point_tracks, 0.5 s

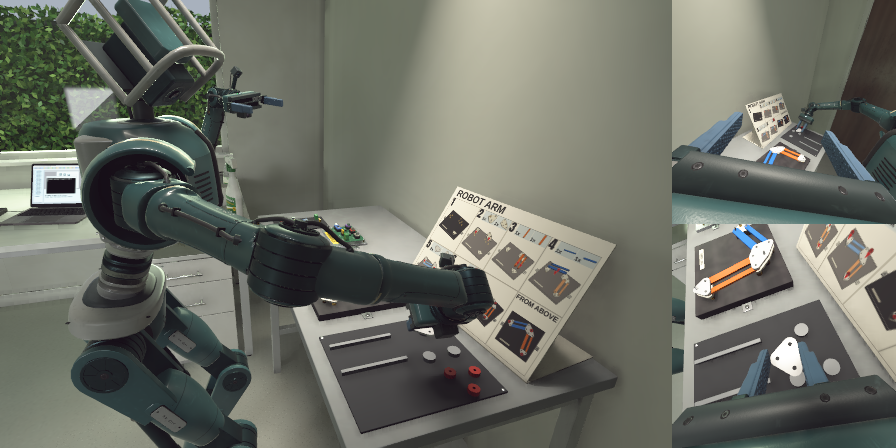R 176 203 757, -14 47 87, 98 -5 19, 39. L -207 -342 1080, 80 29 -53, -61 38 -70, 110. Base. Camera 523, 2 -93 -36
0: (445.3, 306.4, 0.653)
1: (408.1, 324.3, 0.752)
2: (435.2, 321.5, 0.763)
10: (236.4, 100.1, 1.144)
11: (246.2, 108.7, 1.035)
12: (279.5, 101.7, 1.126)
base: (0.000, 0.000, 0.000)

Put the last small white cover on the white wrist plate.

0: (401.6, 271.8, 0.726)
1: (394.1, 290.8, 0.833)
2: (403.2, 291.8, 0.829)
10: (236.4, 100.2, 1.144)
11: (246.2, 108.7, 1.035)
12: (279.4, 101.7, 1.126)
